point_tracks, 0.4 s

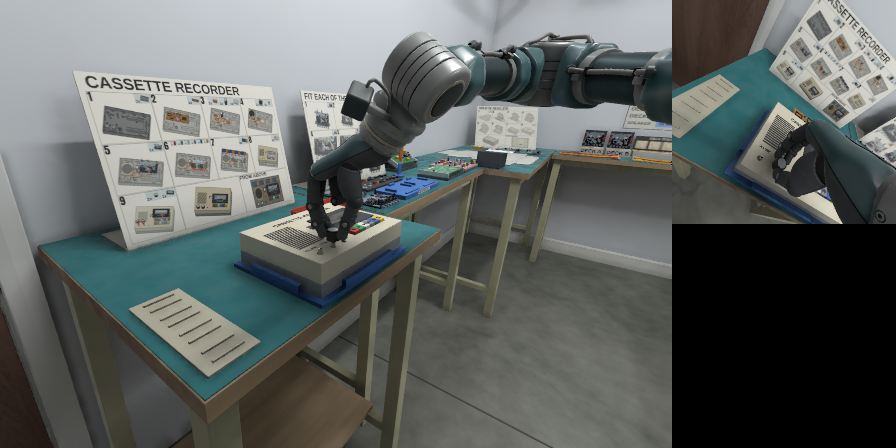R -3 7 464, -3 94 33, -80 -22 56, 11, tips 15 34 124, 24 60 125, 6 59 125, -10 42 56, -22 41 51. Base. Camera 253, 3 -94 -34
0: (335.9, 141.6, 0.424)
1: (341.9, 230.7, 0.455)
2: (324.6, 225.7, 0.472)
3: (0.015, 0.034, 0.124)
4: (0.024, 0.060, 0.125)
5: (0.006, 0.059, 0.125)
6: (-0.010, 0.042, 0.056)
7: (-0.022, 0.041, 0.051)
base: (0.000, 0.000, 0.000)

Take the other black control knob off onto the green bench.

0: (336.0, 135.7, 0.421)
1: (339.1, 225.0, 0.455)
2: (327.7, 221.8, 0.466)
3: (0.018, 0.057, 0.115)
4: (0.022, 0.048, 0.121)
5: (0.005, 0.049, 0.121)
6: (-0.010, 0.044, 0.055)
7: (-0.021, 0.041, 0.051)
